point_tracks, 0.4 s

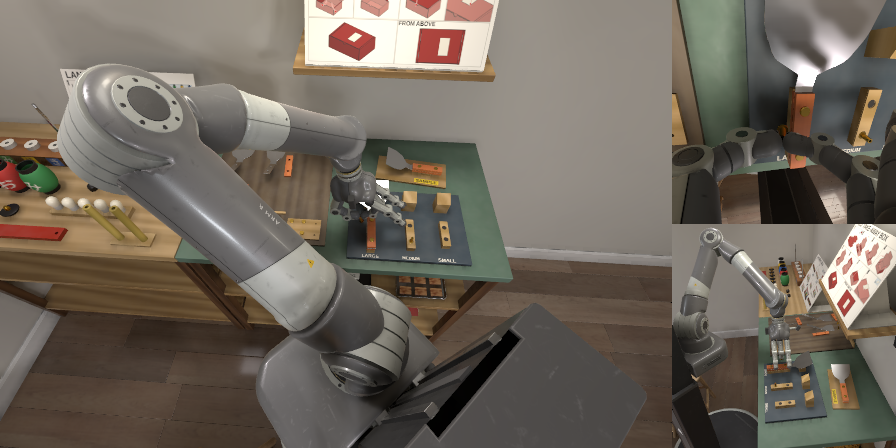R 70 -20 848, 22 56 80, 97 -7 -22, 0, tips 0 -14 158, 30 113 167, 0 9 160, -30 110 168. Base. Head -40 56. Camera 771, 0 -56 -83
0: (352.9, 187.6, 0.753)
1: (356.6, 216.1, 0.850)
2: (363.7, 215.5, 0.846)
3: (0.000, -0.014, 0.158)
4: (0.030, 0.113, 0.167)
5: (0.000, 0.009, 0.160)
6: (-0.030, 0.110, 0.168)
base: (0.000, 0.000, 0.000)
head: (-0.690, 0.974)

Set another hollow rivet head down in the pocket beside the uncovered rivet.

0: (387.9, 187.0, 0.756)
1: (390.2, 215.2, 0.853)
2: (397.4, 214.4, 0.848)
3: (0.000, -0.012, 0.156)
4: (0.030, 0.117, 0.164)
5: (0.000, 0.005, 0.158)
